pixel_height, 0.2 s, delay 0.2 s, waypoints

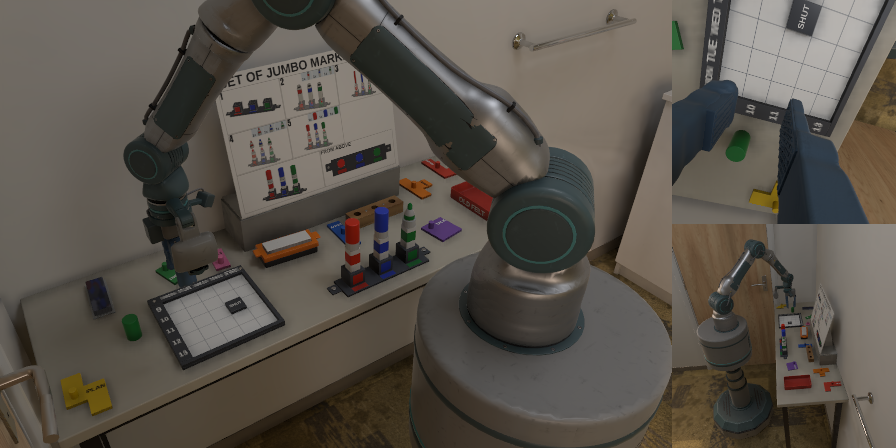R -284 664 802, 1 100 0, 53 -1 -85, 38. Base. Camera 784, -1 57 82, 100 2 0

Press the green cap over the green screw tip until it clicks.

R132302094498500501500 B500499500
